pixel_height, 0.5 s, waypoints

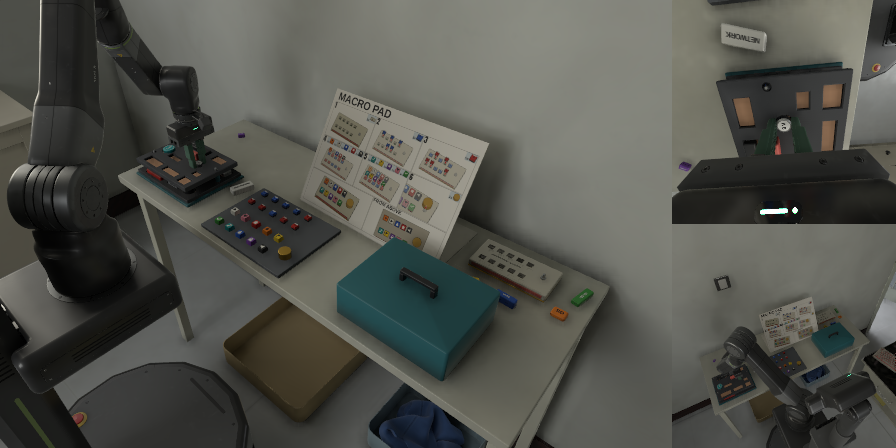R -383 690 1150, 0 100 0, -66 0 -75, 20. Base. Camera 759, -1 62 78, 100 1 0

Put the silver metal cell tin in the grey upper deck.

R197160070500499500515 B500500500
